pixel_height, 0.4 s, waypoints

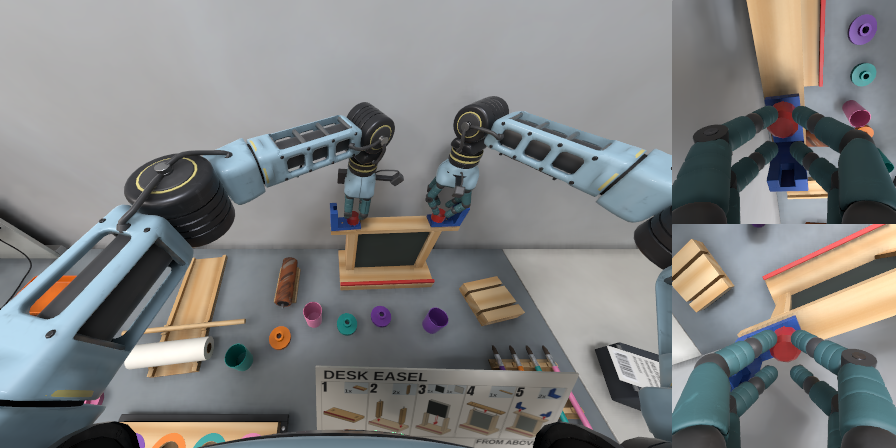R 275 399 417, 5 100 0, -94 4 34, 11, tips 19 -13 131, 19 14 131, -19 14 131, -19 -14 131. L 47 401 407, -5 100 8, -7 7 -100, 11, tips 19 15 131, 19 -13 131, -19 -13 131, -19 14 131. Base. Head 0 48. Camera 690, 0 74 67, 100 0 0

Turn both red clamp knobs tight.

R442206289496427499502t500500500i500501500m500500500r500500500 L354209287507368490501t500500500i500499500m500499500r500500500 B500500500 E501500
